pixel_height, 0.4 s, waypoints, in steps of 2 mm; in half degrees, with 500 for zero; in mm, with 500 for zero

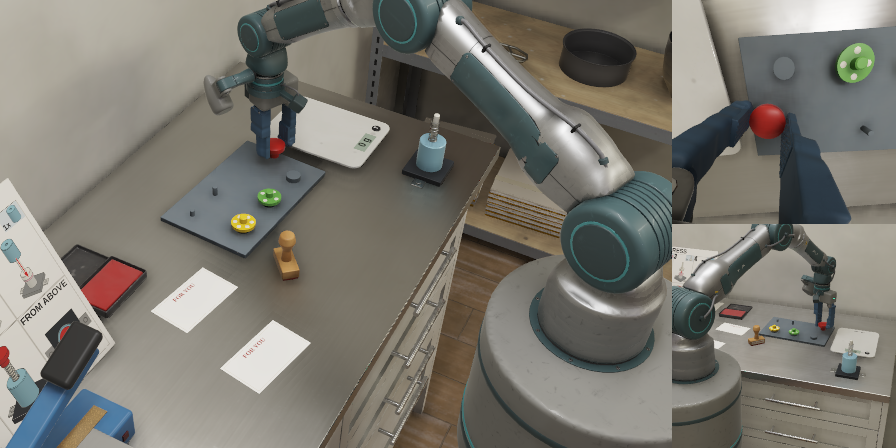R -64 1005 1354, 1 100 0, -76 1 -65, 40. Camera 1965, 5 66 75, 100 -7 0

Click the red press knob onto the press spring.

R342117518500500500490
